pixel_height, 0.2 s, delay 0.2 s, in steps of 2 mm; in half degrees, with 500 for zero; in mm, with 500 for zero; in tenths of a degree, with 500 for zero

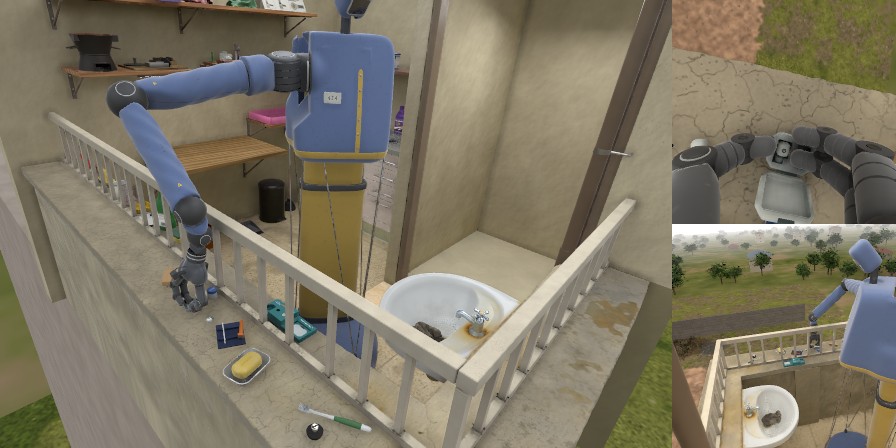R -452 855 1091, -22 97 -9, -77 -11 62, 16, tips 0 -20 159, 15 18 160, -15 19 161. Base. Camera 1693, 2 43 90, 100 -5 0

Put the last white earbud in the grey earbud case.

R186300429500500500499t500499500i500500500m500500500 B500500500
